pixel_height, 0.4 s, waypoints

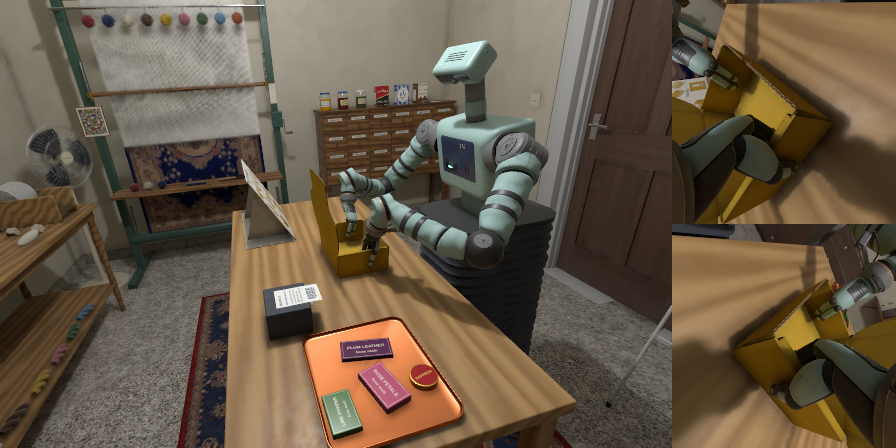R 11 537 1178, -29 95 10, 21 17 -96, 7, tips 12 32 103, 18 51 104, 3 51 104. L 72 543 947, -17 92 -36, 31 -29 -90, 6, tips 12 -31 103, 17 -49 104, 4 -51 106. Base. Camera 576, -2 39 92, 100 6 0

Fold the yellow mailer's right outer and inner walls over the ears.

R346233034507502502493t503521490i499490497m501496499 L368263033499500500494t502486494i500514494m500503499 B500500500
